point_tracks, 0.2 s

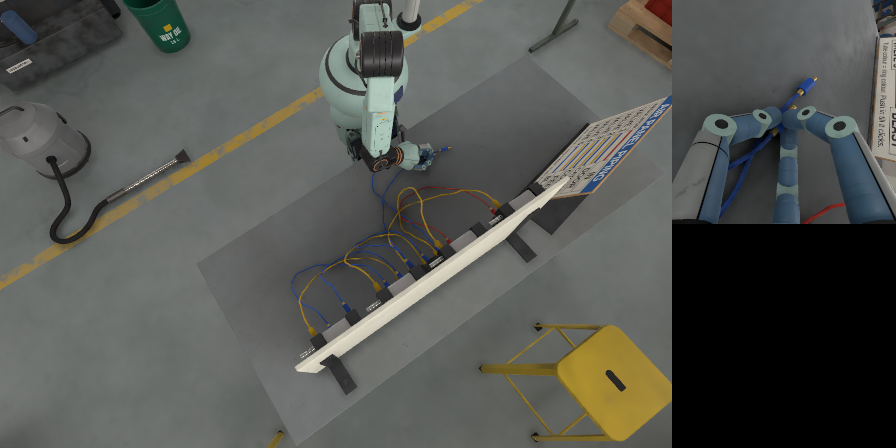R 318 -240 1376, 79 -12 60, 58 47 -66, 5, tips 0 -11 145, 6 3 143, -8 11 146. Base. Camera 2083, -8 -36 -93
0: (402.8, 154.7, 1.304)
1: (424.0, 152.7, 1.384)
2: (429.2, 155.3, 1.368)
3: (0.000, -0.011, 0.145)
4: (0.006, 0.003, 0.143)
5: (-0.008, 0.011, 0.146)
base: (0.000, 0.000, 0.000)

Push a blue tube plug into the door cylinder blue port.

0: (403.2, 154.6, 1.303)
1: (424.8, 153.0, 1.382)
2: (429.0, 155.0, 1.369)
3: (0.000, -0.006, 0.143)
4: (0.001, 0.001, 0.140)
5: (0.000, 0.000, 0.141)
